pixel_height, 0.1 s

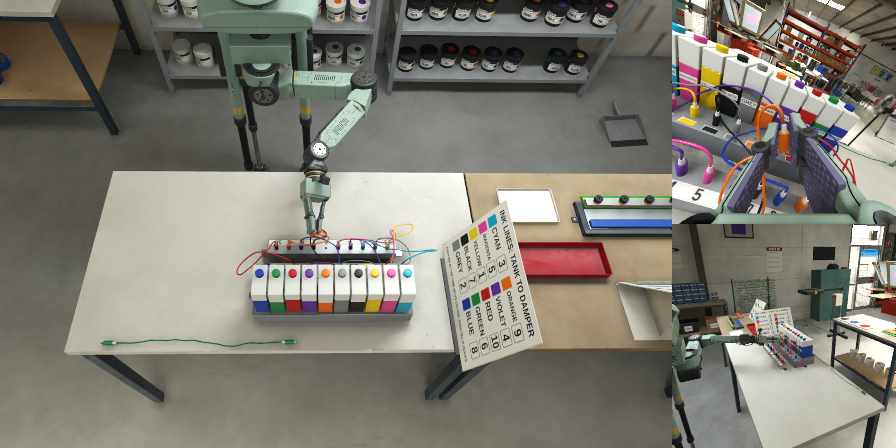R -28 1260 730, 1 20 -98, -92 -39 -9, 12. Base. Camera 1434, 2 86 51, 100 -3 0

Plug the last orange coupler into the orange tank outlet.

R322245152500507466488 B500500500
